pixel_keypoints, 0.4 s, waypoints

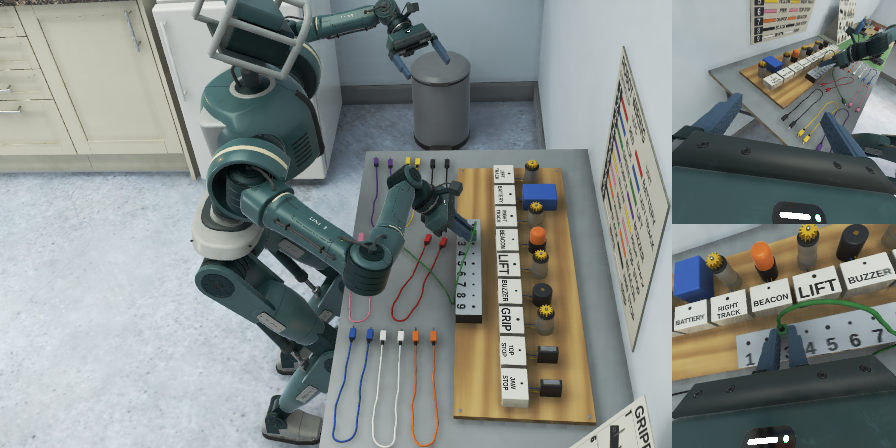R 305 21 1735, 75 54 39, -12 69 -72, 12. L 240 -416 2000, 47 80 -37, -88 39 -29, 110. Base. Camera 1293, -11 -73 -67

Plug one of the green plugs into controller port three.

R595475504631513502631523507
